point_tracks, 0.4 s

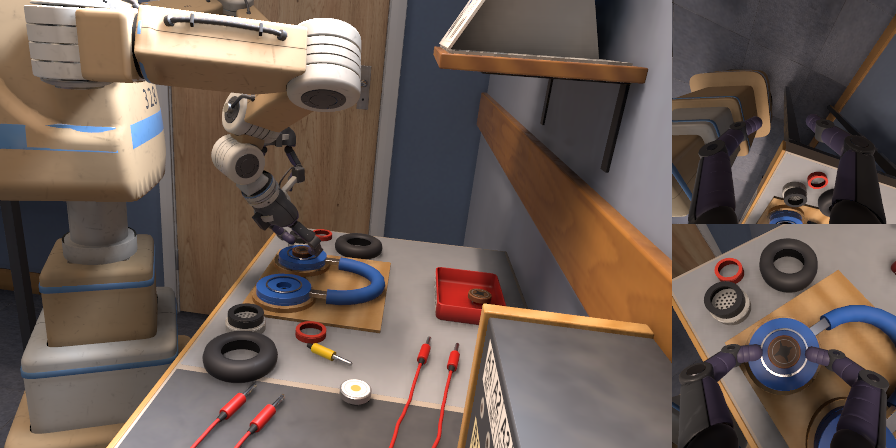R -61 45 998, 40 63 67, 68 28 -67, 45, tips 0 -31 130, 0 30 131. L -147 -93 1288, -6 94 34, 96 -4 29, 51, tips 0 34 146, 0 -34 147. Base. Camera 419, 6 -94 -34
0: (272.0, 205.4, 0.918)
1: (291.8, 241.6, 1.020)
2: (314.0, 252.5, 0.976)
3: (0.000, -0.031, 0.130)
4: (0.000, 0.030, 0.131)
10: (275.4, 135.2, 1.247)
11: (288.6, 184.3, 1.298)
12: (259.4, 184.9, 1.277)
13: (0.000, 0.034, 0.146)
14: (0.000, -0.034, 0.147)
base: (0.000, 0.000, 0.000)

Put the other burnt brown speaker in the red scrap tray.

0: (271.4, 210.5, 0.920)
1: (291.5, 246.1, 1.022)
2: (313.0, 256.9, 0.979)
3: (0.000, -0.028, 0.130)
4: (0.000, 0.027, 0.131)
10: (275.4, 135.2, 1.247)
11: (288.6, 184.3, 1.298)
12: (259.3, 184.9, 1.277)
